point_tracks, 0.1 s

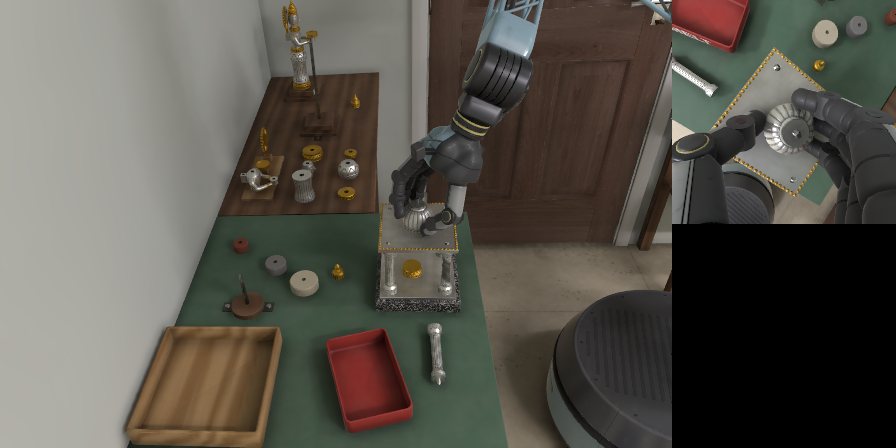R 150 -16 1009, -36 77 53, -48 -64 60, 49, tips 0 -31 175, 30 16 173, 0 42 178, -30 34 178. Camera 808, -8 -78 -62
0: (448.6, 159.2, 0.945)
1: (428.7, 226.4, 0.988)
2: (407.0, 202.3, 1.030)
3: (0.000, -0.031, 0.175)
4: (0.030, 0.016, 0.173)
5: (0.000, 0.042, 0.178)
6: (-0.030, 0.034, 0.178)

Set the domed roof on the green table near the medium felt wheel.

0: (448.4, 155.0, 0.941)
1: (426.1, 220.2, 0.987)
2: (409.0, 201.4, 1.021)
3: (0.000, 0.001, 0.162)
4: (0.030, 0.011, 0.173)
5: (0.000, 0.020, 0.174)
6: (-0.030, 0.011, 0.172)
